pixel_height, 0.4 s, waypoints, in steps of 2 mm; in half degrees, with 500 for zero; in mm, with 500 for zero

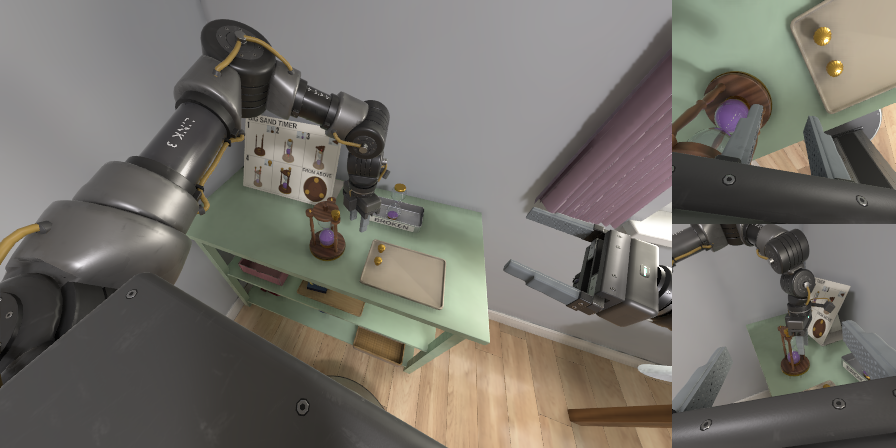R 285 267 201, -76 7 65, 64 -8 76, 110. L 65 489 436, 0 100 0, 48 0 -88, 42. Camera 1451, 0 75 66, 100 0 0

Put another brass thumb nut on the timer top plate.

R527240592500500500500 L376234448501417500500
